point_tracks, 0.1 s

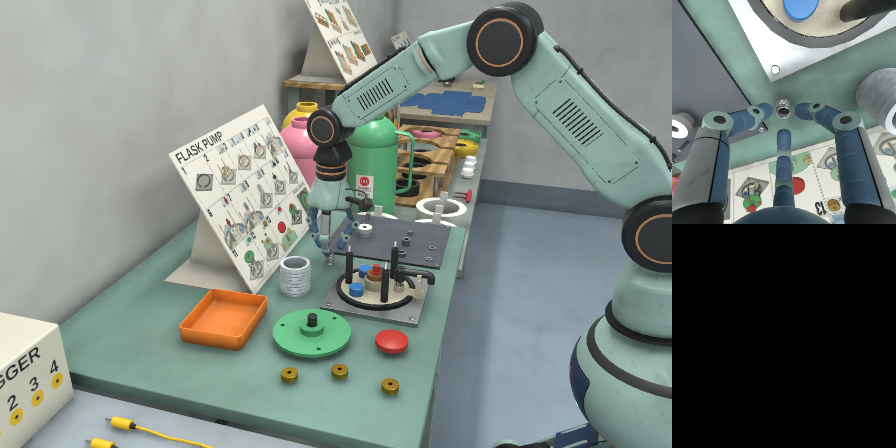R -13 42 1179, -2 91 42, -94 12 -31, 30, tips 0 -23 147, 20 11 146, -20 12 147. Base. Camera 568, 1 -91 -41
0: (329.5, 189.2, 1.129)
1: (339.9, 241.9, 1.186)
2: (317.1, 245.0, 1.171)
3: (0.000, -0.023, 0.147)
4: (0.020, 0.011, 0.146)
5: (-0.020, 0.012, 0.147)
base: (0.000, 0.000, 0.000)

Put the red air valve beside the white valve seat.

0: (330.7, 173.5, 1.111)
1: (341.2, 227.8, 1.169)
2: (318.2, 230.8, 1.154)
